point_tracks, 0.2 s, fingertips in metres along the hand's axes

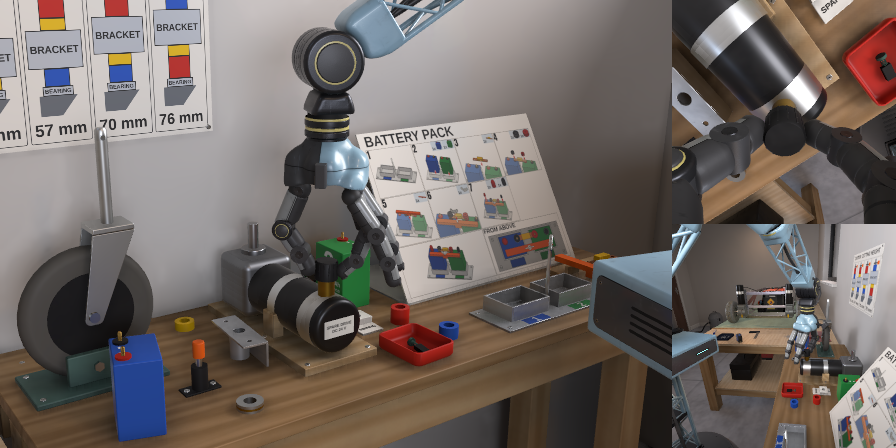R -14 53 1175, -1 96 28, 99 4 -12, 26, tips 0 -25 175, 30 96 176, 0 24 178, -30 95 177. Camera 1286, 1 -96 -28
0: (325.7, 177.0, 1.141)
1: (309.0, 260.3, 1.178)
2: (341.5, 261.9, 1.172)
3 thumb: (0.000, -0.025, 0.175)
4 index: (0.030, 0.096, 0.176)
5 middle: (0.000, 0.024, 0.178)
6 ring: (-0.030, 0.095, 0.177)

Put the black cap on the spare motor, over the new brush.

0: (325.6, 180.0, 1.143)
1: (314.1, 263.4, 1.178)
2: (336.1, 264.5, 1.175)
3 thumb: (0.000, -0.009, 0.169)
5 middle: (0.000, -0.003, 0.167)
